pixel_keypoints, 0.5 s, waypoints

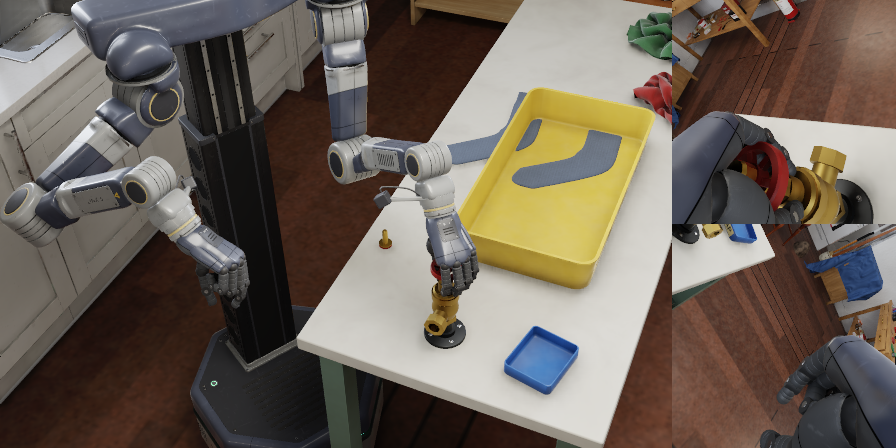R -190 128 1555, -1 92 39, 98 9 -20, 14, tips 15 26 125, 15 67 125, 6 44 74, -10 40 66, -21 39 60. L 204 111 1736, 7 74 67, -31 -63 72, 20, tips 14 -31 122, 21 -66 124, 4 -67 124, -13 -66 122, -27 -68 109. Base. Camera 1405, -7 -74 -67

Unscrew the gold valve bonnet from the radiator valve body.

R385514500380609500396612500t500500500i500500500m500500500l500500500 L606520499599587491613589506t504477491i499513496m500506498r500500500l500500500 B500500500
